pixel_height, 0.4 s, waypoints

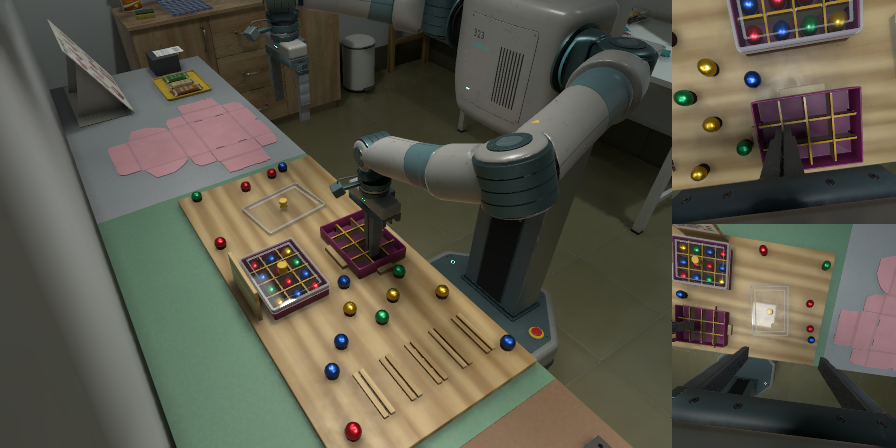R -127 525 1090, 0 100 0, -52 0 85, 128. L 62 748 800, 0 100 0, -52 0 85, 2. Base. Camera 791, -2 64 77, 100 3 0

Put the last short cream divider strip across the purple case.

R290105266 L371248043500500500522 B500500500
